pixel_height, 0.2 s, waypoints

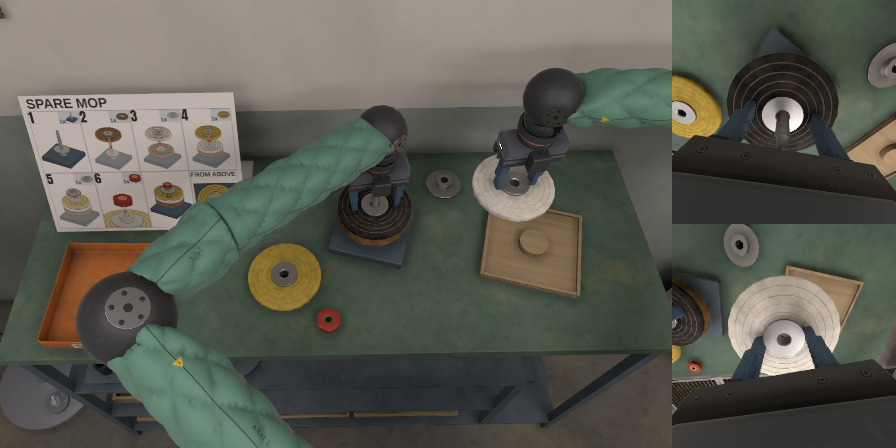R 326 800 600, 0 100 0, 99 0 15, 55. L 71 896 621, 0 100 0, 99 0 15, 76. Camera 1007, -1 85 53, 100 1 0

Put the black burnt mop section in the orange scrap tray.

R515179208500500500490 L374201109500500500460
